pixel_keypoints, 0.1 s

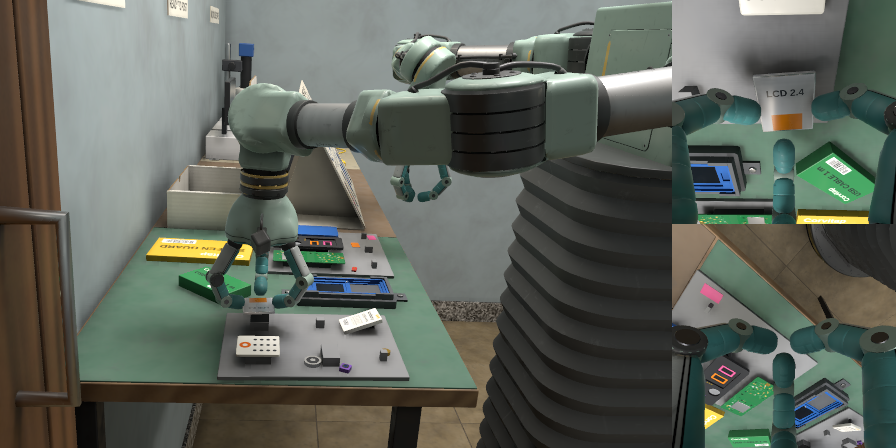R 140 -43 1084, -7 95 29, 30 30 -90, 12, tips 0 -14 133, 12 7 133, -12 7 133. L -101 104 792, -7 95 29, -82 11 -57, 39, tips 0 31 133, 23 -14 132, -21 -12 131. Base. Camera 1235, 7 -95 -29

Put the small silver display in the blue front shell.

R583364500571458502580468498t500500500i500500500m500500500 L438473514415605520453598506t500498499i499502500m500500500 B500500500
